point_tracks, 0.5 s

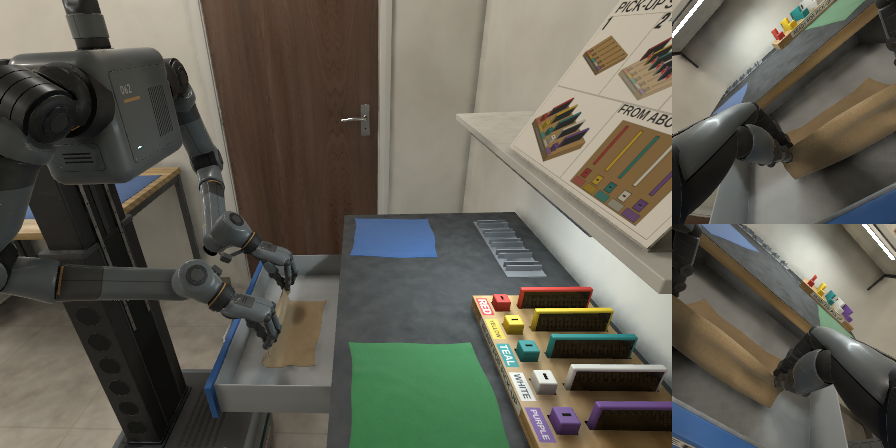R -159 260 865, 20 88 43, 98 -16 -13, 0, tips 16 40 124, 24 50 125, 6 51 125, -13 47 121. L -144 171 1043, 20 88 44, -98 16 13, 0, tips 15 -43 125, 24 -54 126, 6 -53 125, -13 -48 121. Base. Camera 1379, -5 -89 -45
0: (251.5, 293.6, 0.813)
1: (262.9, 335.1, 0.867)
2: (271.1, 334.1, 0.864)
3: (0.016, 0.040, 0.124)
4: (0.024, 0.050, 0.125)
5: (0.006, 0.051, 0.125)
6: (-0.013, 0.047, 0.121)
10: (272.2, 247.4, 0.991)
11: (280.4, 284.2, 1.044)
12: (287.2, 283.2, 1.042)
13: (0.015, -0.043, 0.125)
14: (0.024, -0.054, 0.126)
15: (0.006, -0.053, 0.125)
16: (-0.013, -0.048, 0.121)
base: (0.000, 0.000, 0.000)

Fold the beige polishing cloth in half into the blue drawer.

0: (259.5, 294.2, 0.813)
1: (273.3, 335.4, 0.866)
2: (281.4, 334.0, 0.863)
3: (0.022, 0.075, 0.106)
4: (0.022, 0.029, 0.114)
5: (0.006, 0.040, 0.119)
6: (-0.013, 0.048, 0.121)
10: (279.2, 247.8, 0.990)
11: (289.5, 284.2, 1.043)
12: (296.2, 282.9, 1.040)
13: (0.022, -0.081, 0.106)
14: (0.022, -0.031, 0.115)
15: (0.006, -0.041, 0.119)
